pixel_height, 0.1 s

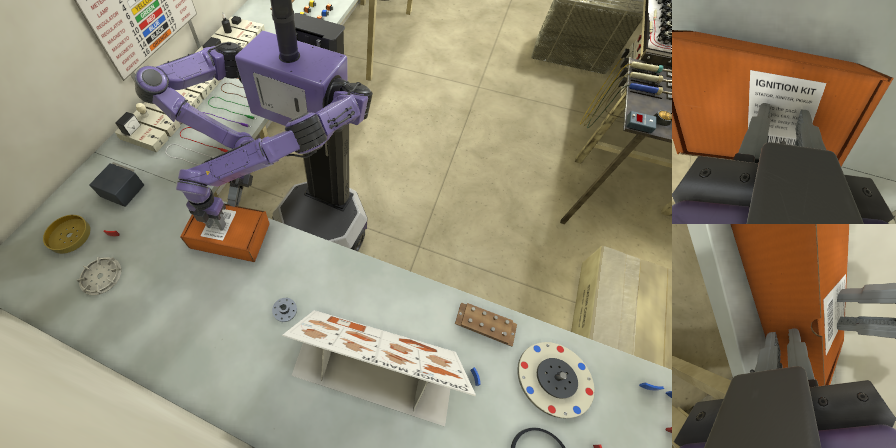R -390 1061 732, -21 50 -84, -12 -87 -48, 13. L -417 1013 630, -1 100 -2, -97 0 24, 33. Base. Camera 1105, -3 85 52, 100 3 0

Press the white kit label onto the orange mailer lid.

R232206042501500500499 L219217087502500500501 B500500500
